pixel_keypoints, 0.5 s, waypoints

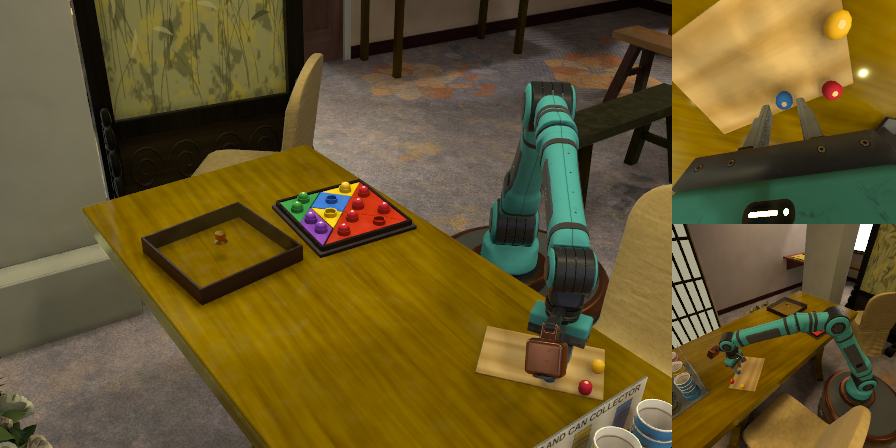R 435 276 1460, 0 86 52, 86 26 -44, 35. Base. Camera 1041, 0 -86 -51

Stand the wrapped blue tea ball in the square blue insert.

R721644508698706508725720507 B500500500
